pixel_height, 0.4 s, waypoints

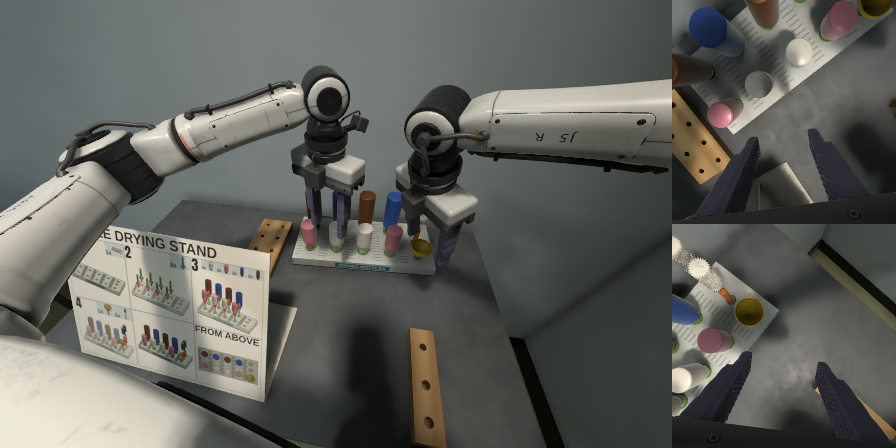R 181 359 315, 24 97 11, 40 0 -92, 77. L -15 362 371, 0 100 0, 82 0 -58, 58. Base. Head 20 44. Camera 561, 0 70 72, 100 0 0

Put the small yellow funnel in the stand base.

done
